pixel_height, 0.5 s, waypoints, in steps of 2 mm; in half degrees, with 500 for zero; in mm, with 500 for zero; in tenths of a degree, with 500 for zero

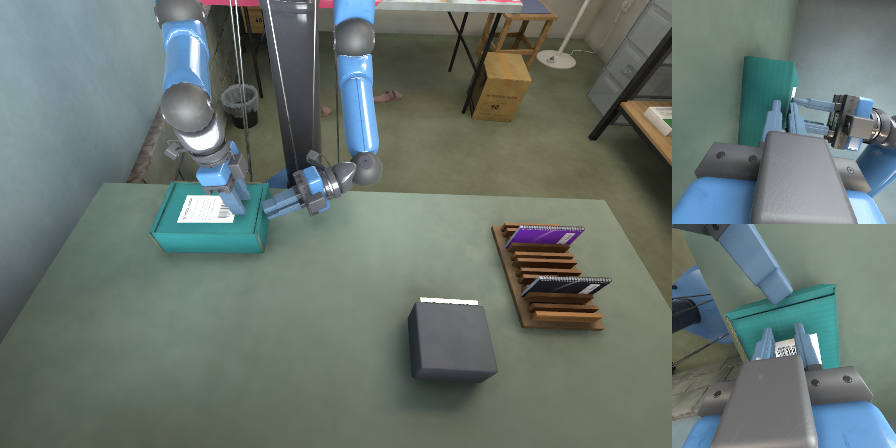R -196 530 460, 16 99 -2, -8 -1 -100, 30. L -134 545 452, -91 19 -36, -21 -98 2, 11. Base. Camera 1455, 1 80 60, 100 -1 0

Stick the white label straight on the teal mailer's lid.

R210166499481517486536 L283176488500500500536 B500500500
